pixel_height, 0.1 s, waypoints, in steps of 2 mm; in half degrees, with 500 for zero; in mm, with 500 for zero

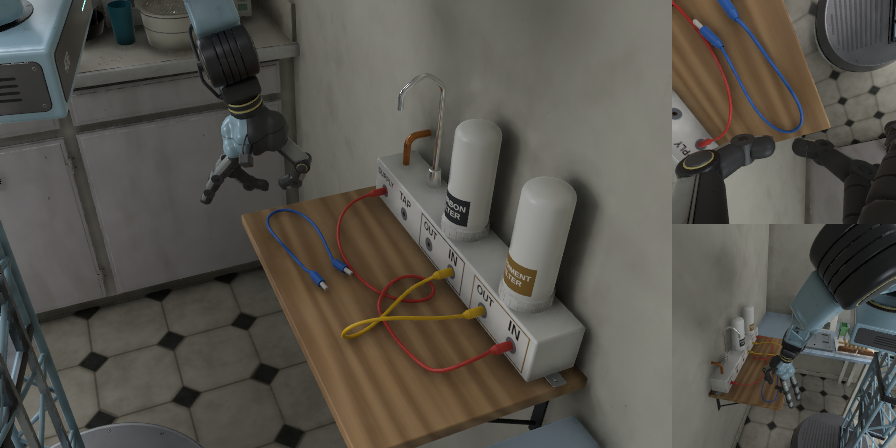R -113 684 1033, 20 97 12, -97 19 13, 19, tips 0 -23 158, 30 124 157, 0 20 160, -30 125 157. Camera 1649, 0 60 80, 100 0 0

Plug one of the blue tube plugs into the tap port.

R286181496487483469501t500499500i500499501m500500500r500499501
